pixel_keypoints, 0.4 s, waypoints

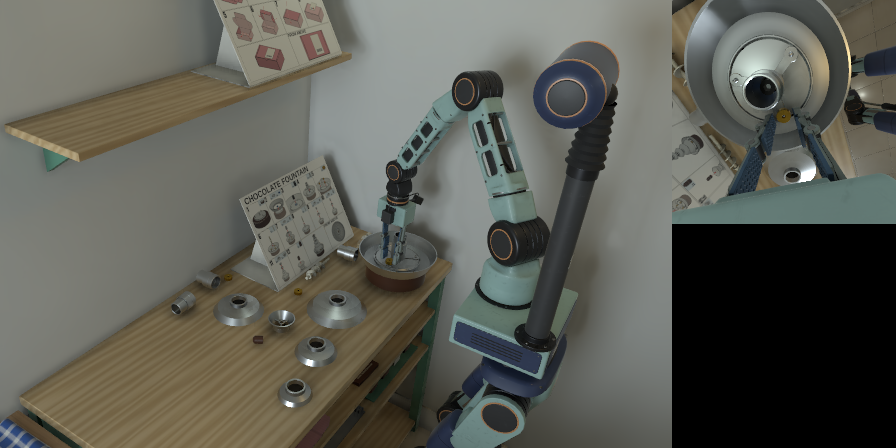R 164 91 1878, -7 86 50, 76 37 -53, 33. Base. Camera 1897, 6 -87 -50

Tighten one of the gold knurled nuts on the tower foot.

R557491494544543484560542505 B500500500
